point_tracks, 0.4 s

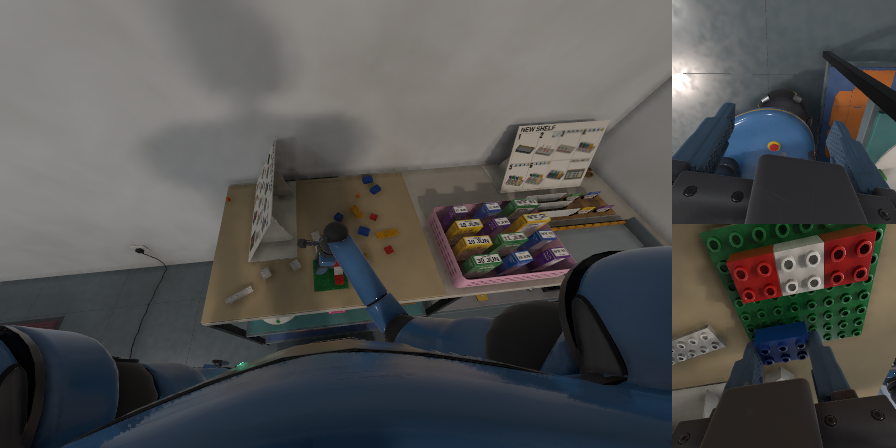R -60 153 843, -26 55 79, 11 83 -54, 46. L -459 615 889, 0 55 84, 6 -84 54, 94. Base. Camera 1681, 0 -54 -84
0: (326.4, 249.1, 0.747)
1: (318.4, 255.6, 0.861)
2: (319.6, 272.1, 0.825)
10: (204.4, 379.2, 0.788)
11: (224.0, 361.2, 0.920)
12: (214.1, 396.1, 0.858)
base: (0.000, 0.000, 0.000)

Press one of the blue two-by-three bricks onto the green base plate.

0: (326.4, 250.2, 0.755)
1: (318.6, 257.9, 0.865)
2: (319.6, 271.5, 0.835)
